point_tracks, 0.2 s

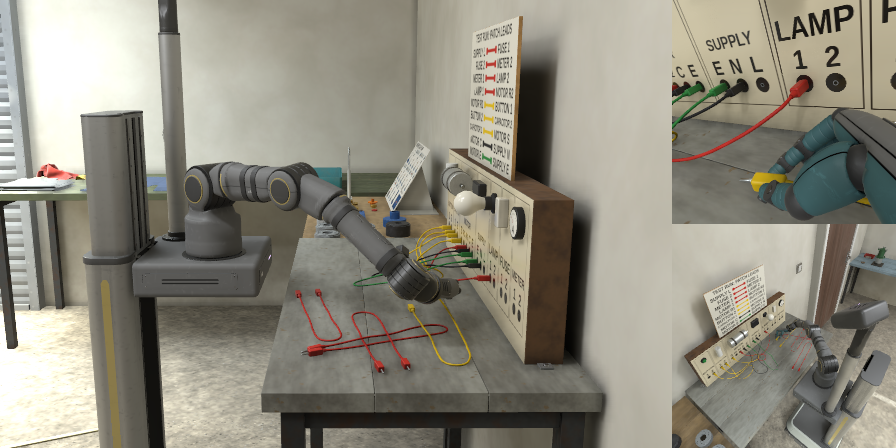R 219 154 1472, -11 35 93, 99 -3 13, 0, tips 13 30 104, 14 48 106, 5 34 54. Base. Camera 499, 0 -98 -21
0: (451.0, 279.1, 1.361)
1: (431.4, 294.1, 1.471)
2: (440.4, 293.7, 1.474)
3: (0.013, 0.030, 0.104)
4: (0.014, 0.048, 0.106)
5: (0.005, 0.034, 0.054)
base: (0.000, 0.000, 0.000)

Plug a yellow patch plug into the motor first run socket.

0: (437.5, 251.8, 1.383)
1: (428.0, 268.0, 1.497)
2: (437.2, 268.0, 1.496)
3: (0.017, 0.061, 0.088)
4: (0.019, 0.018, 0.087)
